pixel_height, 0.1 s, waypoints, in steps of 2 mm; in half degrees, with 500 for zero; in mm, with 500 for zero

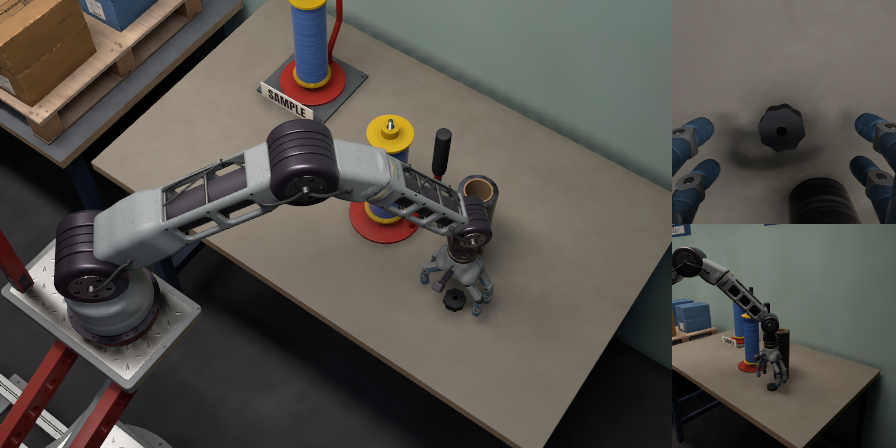R 221 1600 860, 1 100 0, -80 0 60, 106, tips 18 -60 147, 18 61 147, -18 61 147, -18 -61 147. Camera 2403, -1 84 54, 100 2 0

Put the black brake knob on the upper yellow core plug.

R454296384500500500478t500510500i500486500m500486500r500514500
